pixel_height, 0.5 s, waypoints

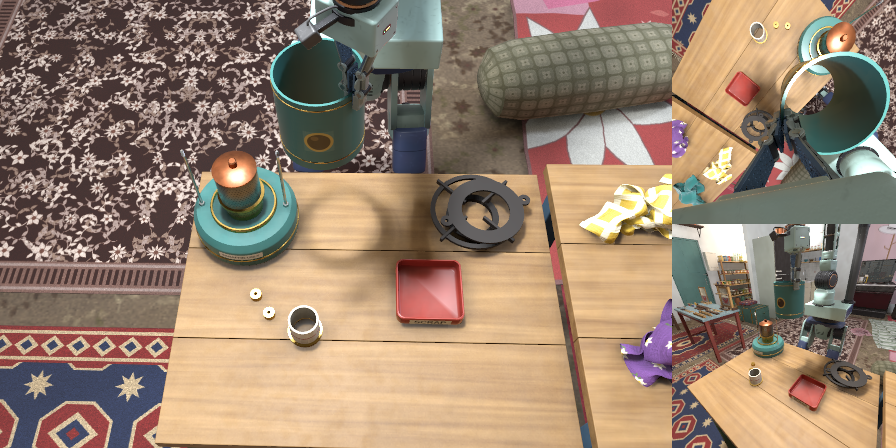R 12 705 656, -1 100 1, -82 -1 58, 2. Base. Camera 1134, -2 86 52, 100 3 0

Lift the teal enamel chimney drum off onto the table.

R406127344500499500498 B500500500
